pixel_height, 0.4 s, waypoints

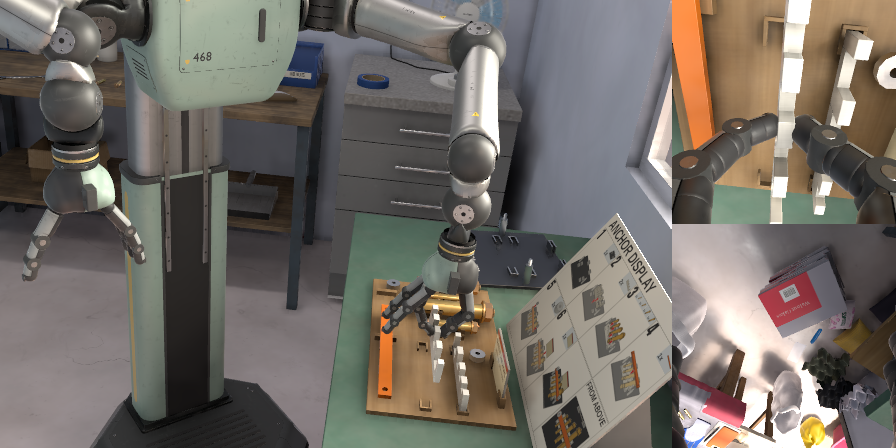R -318 541 934, 0 100 0, 82 0 57, 126, tips 0 -75 145, 23 74 147, 0 74 147, -23 74 147. L 232 704 1064, -6 100 0, 100 6 -6, 4, tips 0 13 144, 23 -87 141, 0 -9 146, -23 -87 141. Camera 788, 4 44 90, 100 -8 0

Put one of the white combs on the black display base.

R084257248 L455292107500498500496t500488494i500504502m500521489r500504502
